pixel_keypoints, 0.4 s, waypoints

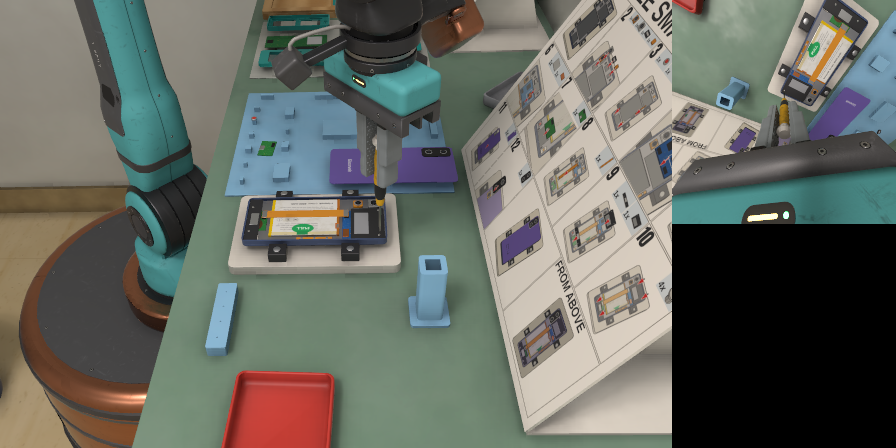R 43 -56 642, 4 75 66, -61 -51 61, 15. Camera 1364, -3 -75 -66

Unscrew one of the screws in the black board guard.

R542251504537422509544406497
